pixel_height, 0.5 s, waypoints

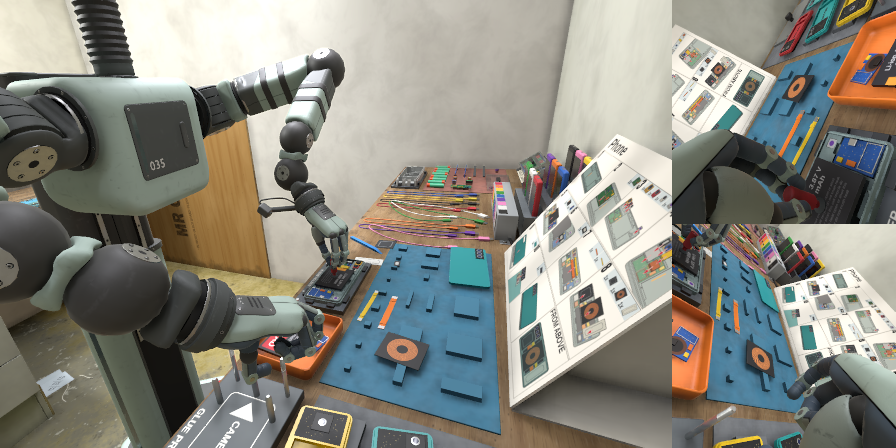R -70 288 297, 18 98 9, 86 -21 46, 29, tips 13 11 91, 13 67 91, 6 37 62, -8 34 55. L -27 324 593, 9 99 -6, -71 11 69, 5, tips 12 -31 105, 20 -48 105, 5 -48 105, -9 -36 47. Base. Camera 381, -2 38 93, 100 6 0

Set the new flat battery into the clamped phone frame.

R290359092500500500501t500499500i500500500m500500500r500500500 L333264049499500501495t501488496i498507497m500505498r500500500 B500500500
